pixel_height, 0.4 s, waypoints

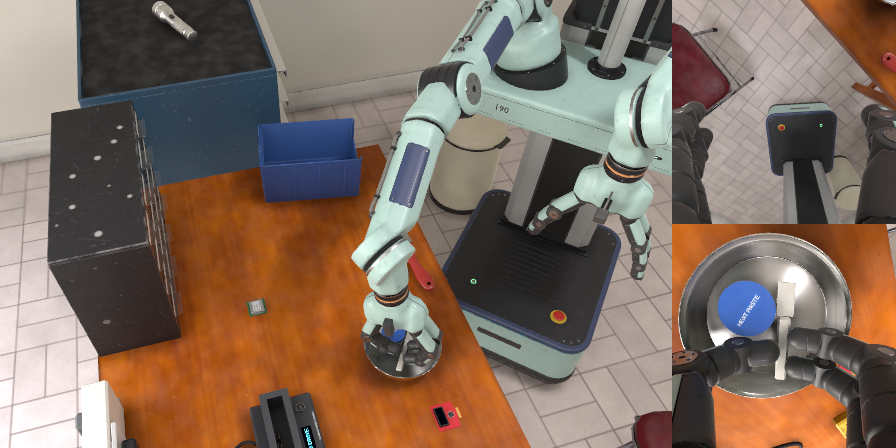R 134 1048 599, 20 98 -9, 92 -22 -32, 5, tips 0 -16 159, 15 12 160, -15 12 160. L 441 830 689, 0 100 0, -88 0 48, 152, tips 0 92 177, 15 -91 178, -15 -91 178. Camera 1084, 0 75 66, 100 0 0

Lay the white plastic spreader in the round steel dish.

R403356024500500500497t500501500i500498499m500499500 L587243255
